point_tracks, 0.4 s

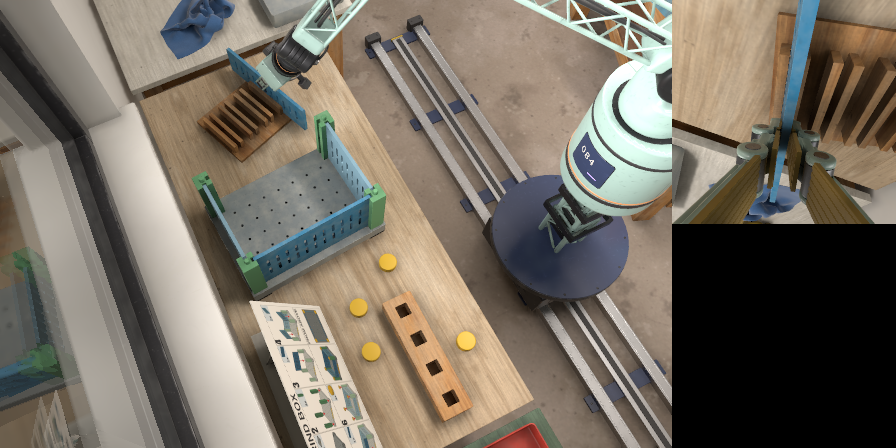R -204 -415 1762, -35 0 94, -70 67 -27, 8. Camera 1545, -3 -40 -92
0: (275.4, 70.0, 1.650)
1: (268.1, 77.0, 1.766)
2: (261.1, 82.8, 1.758)

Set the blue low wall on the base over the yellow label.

0: (283.1, 58.3, 1.599)
1: (273.9, 67.2, 1.713)
2: (268.7, 71.5, 1.708)
